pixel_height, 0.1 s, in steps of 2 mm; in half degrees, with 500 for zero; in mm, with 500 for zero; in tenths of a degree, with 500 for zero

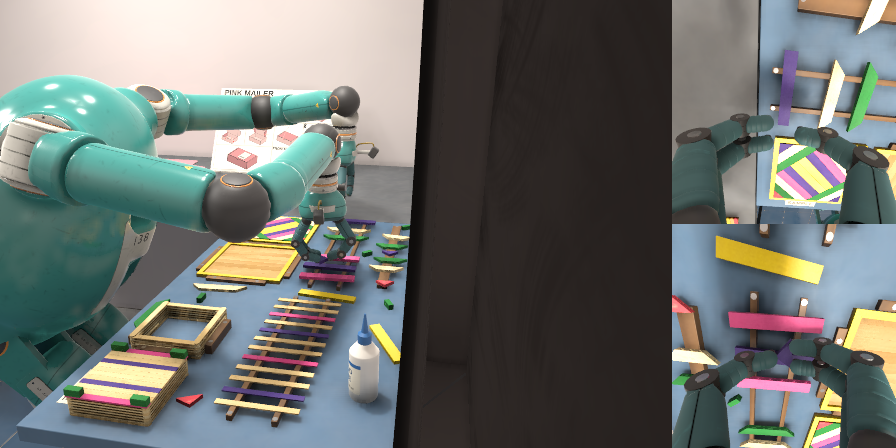R -23 436 983, 1 100 1, -100 1 2, 12, tips 0 -15 130, 12 13 131, -12 13 131. L 20 400 1282, 0 100 0, -14 0 -99, 20, tips 0 19 129, 12 -18 131, -12 -18 131. Base. Camera 1272, 0 34 94, 100 0 0

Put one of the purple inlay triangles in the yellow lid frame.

R308250418500471500488t500504498i500498499m500497499 L343197436t500501500i500500500m500500500 B500500500
